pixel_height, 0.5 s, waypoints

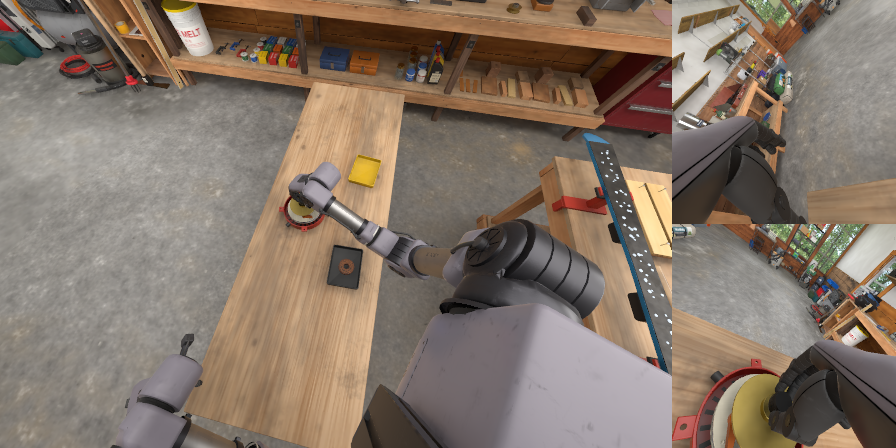R -127 735 433, 0 100 -1, -85 0 52, 20, tips 15 30 124, 22 65 125, 5 65 125, -12 42 56, -28 40 51. L -405 672 -144, -4 97 -23, 97 9 21, 96, tips 15 12 123, 26 -105 124, 5 -106 125, -16 -106 122, -40 -102 103. Base. Camera 831, 0 91 41, 100 0 0

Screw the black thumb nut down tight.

R301199096501627500485t503522493i499488497m500489496r500500500l500500499 L170389159500500500500t500500500 B500500500
